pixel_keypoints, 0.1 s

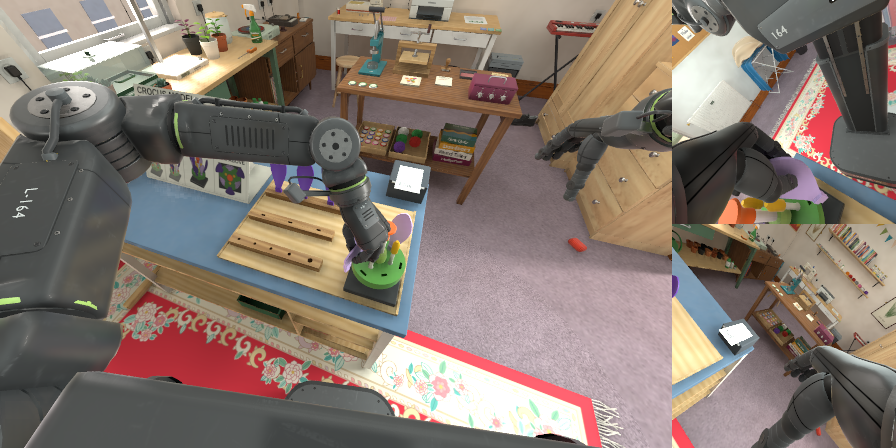R 357 -83 392, 0 62 79, 12 -78 61, 81, tips 13 -10 103, 18 89 104, 3 90 105, -11 90 102, -24 88 86. L 37 56 437, -9 57 81, -67 -64 38, 0, tips 12 -32 104, 19 -43 105, 4 -42 105, -9 -35 47, -18 -35 43. Base. Head 7 52. Camera 589, 0 -62 -79

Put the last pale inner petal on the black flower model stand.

R786309500 L550492469529543482537559472t502484494i498509496m500508496r500500500l500500500 B500500500
